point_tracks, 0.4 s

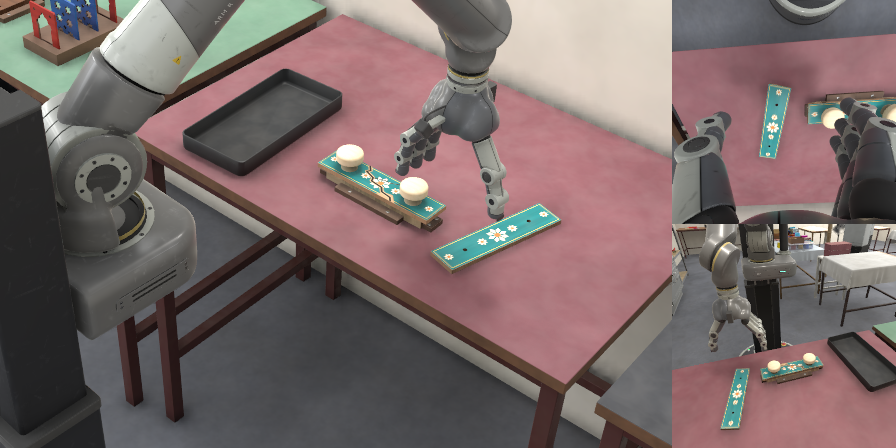R 184 -68 1735, -3 78 63, -68 -48 56, 145, tips 0 -86 177, 30 83 179, 0 83 179, -30 83 179. Base. Camera 1988, 3 -78 -63
0: (461.7, 114.2, 1.660)
1: (493.8, 204.1, 1.689)
2: (415.6, 155.3, 1.781)
3: (0.000, -0.086, 0.177)
4: (0.030, 0.083, 0.179)
5: (0.000, 0.083, 0.179)
6: (-0.030, 0.083, 0.179)
base: (0.000, 0.000, 0.000)

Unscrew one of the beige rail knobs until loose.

0: (452.8, 98.2, 1.671)
1: (456.2, 189.8, 1.695)
2: (434.8, 138.3, 1.799)
3: (0.000, -0.073, 0.176)
4: (0.030, 0.065, 0.178)
5: (0.000, 0.065, 0.178)
6: (-0.030, 0.065, 0.178)
base: (0.000, 0.000, -0.001)
